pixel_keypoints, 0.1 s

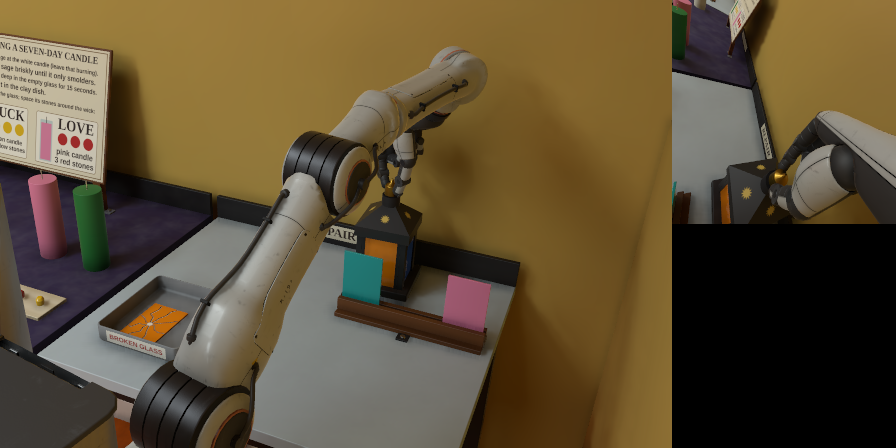R 115 -84 1430, -6 89 44, -49 -41 77, 8, tips 20 45 176, 22 89 178, 9 62 100, -14 57 89, -30 56 80. Base. Camera 1667, 4 -89 -45

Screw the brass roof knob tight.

R560355499556441501553435498t503514496i503483495m500500496r500501496l500501497 B500500500
